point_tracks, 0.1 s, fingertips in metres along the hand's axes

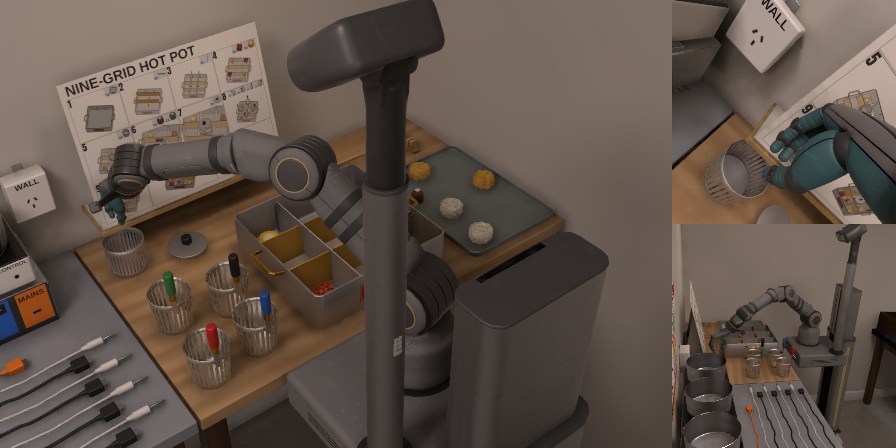R -416 -15 1580, -1 73 68, -58 -56 60, 14, tips 13 26 104, 20 53 105, 5 53 105. Base. Camera 1109, -3 -78 -62
0: (106.0, 166.0, 1.499)
1: (120.7, 220.1, 1.570)
2: (113.3, 210.2, 1.590)
3 thumb: (0.013, 0.026, 0.104)
4 index: (0.020, 0.053, 0.105)
5 middle: (0.005, 0.053, 0.105)
base: (0.000, 0.000, 0.000)

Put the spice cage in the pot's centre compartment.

0: (110.5, 182.1, 1.520)
1: (124.5, 234.8, 1.592)
2: (117.1, 224.8, 1.612)
4 index: (0.020, 0.052, 0.105)
5 middle: (0.005, 0.052, 0.105)
